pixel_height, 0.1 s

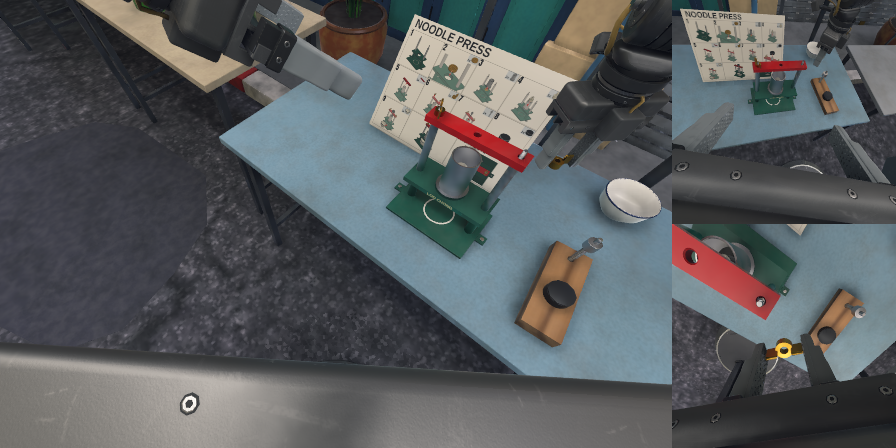R 348 360 339, 0 100 -1, 100 0 8, 39. L -20 157 285, 69 64 34, 45 -1 -89, 110. Base. Camera 670, 0 85 52, 100 0 0

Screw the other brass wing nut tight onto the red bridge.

R542136318501497500462 L313046512 B500500500
